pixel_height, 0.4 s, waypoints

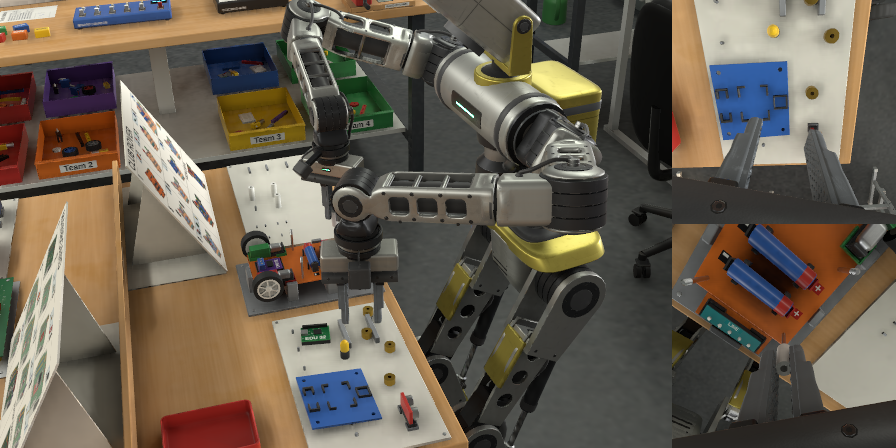R -43 846 1411, 0 100 0, -91 0 42, 11. L 1 798 1031, 0 100 0, 100 0 -2, 38. Base. Camera 948, -2 53 85, 100 5 0

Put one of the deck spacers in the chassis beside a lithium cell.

R334218090500500500489 L360312151500501500500 B500500500
